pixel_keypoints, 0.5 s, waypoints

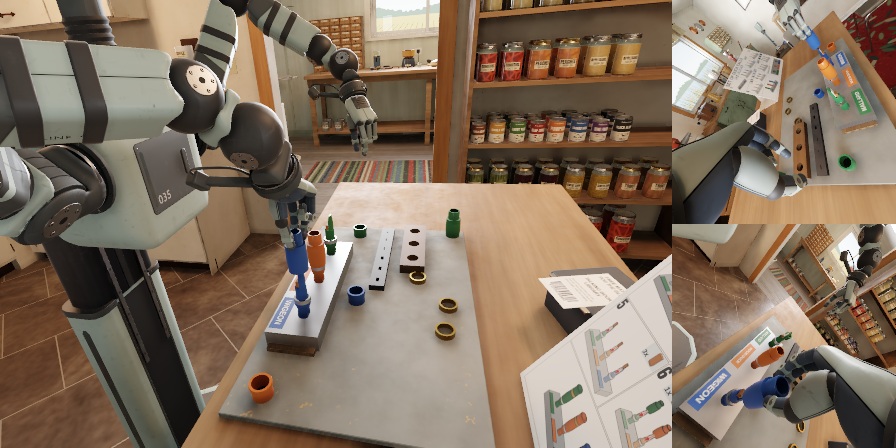R -63 20 562, 8 90 44, 27 -44 86, 19, tips 13 24 104, 20 56 105, 5 55 105, -8 36 47. L 57 -176 870, 8 88 46, -37 -40 84, 15, tips 13 -20 105, 12 -59 106, 5 -36 62, -8 -34 56. Base. Camera 460, -8 -89 -45

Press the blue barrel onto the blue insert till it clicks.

R445406510453526521458514499t501506499i499496499m500498499r500500501 L520307500520384503527390496t500500500i500500500m500500500r500500500 B500500500
